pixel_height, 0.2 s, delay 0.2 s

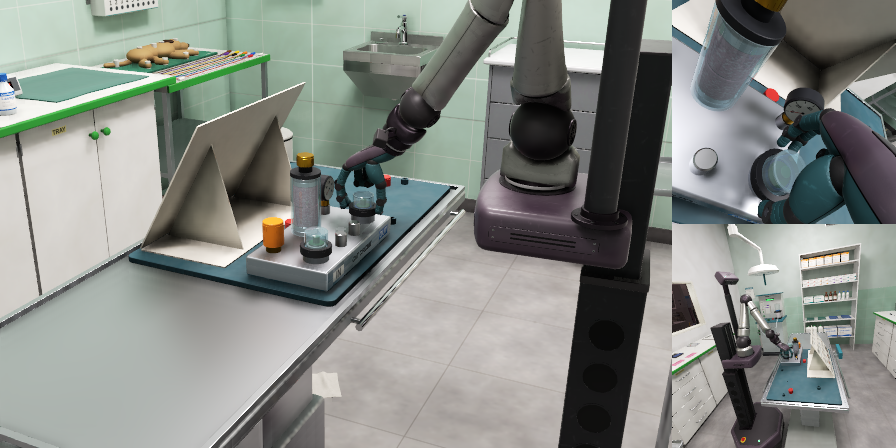R 54 550 1472, 1 100 0, -85 1 52, 61, tips 15 8 125, 24 84 125, 6 84 125, -10 40 66, -21 39 60. Base. Camera 635, 0 37 93, 100 0 0

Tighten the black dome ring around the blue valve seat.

R362204085500388500498t499502499i500500500m500499500r500500499l500500500 B500500500
